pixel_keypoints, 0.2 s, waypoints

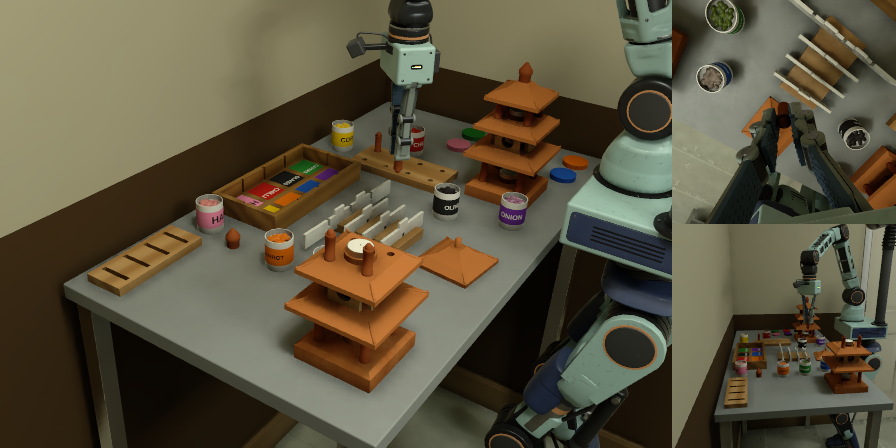R 108 -132 1285, -3 87 50, -24 -49 84, 14. Base. Camera 748, 4 -86 -51

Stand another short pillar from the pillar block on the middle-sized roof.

R567291457565402460558391458
